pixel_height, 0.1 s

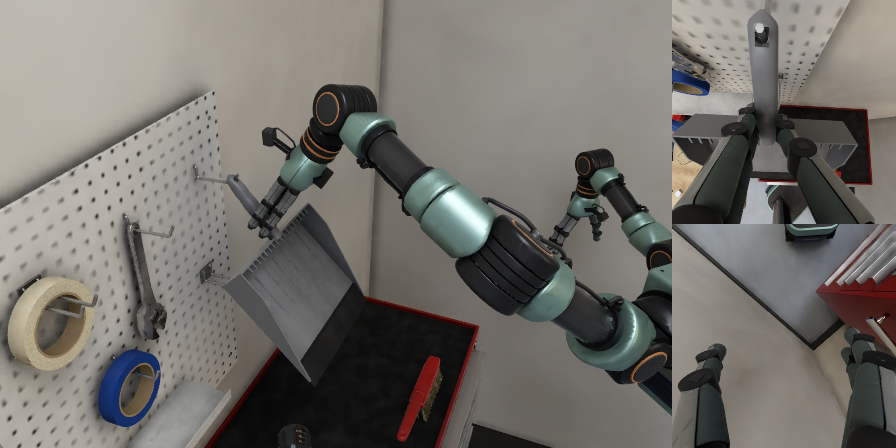R 665 917 1460, 0 100 0, -92 0 -38, 126, tips 0 -75 146, 12 74 147, -12 74 147. L -96 523 915, -48 85 22, 38 -2 92, 15, tips 0 -4 151, 12 -35 158, -12 -36 158. Camera 1115, 1 51 86, 100 -1 0

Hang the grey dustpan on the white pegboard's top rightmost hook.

R574241197500500500500 L270213586503500508486t500443450i500562481m500563481
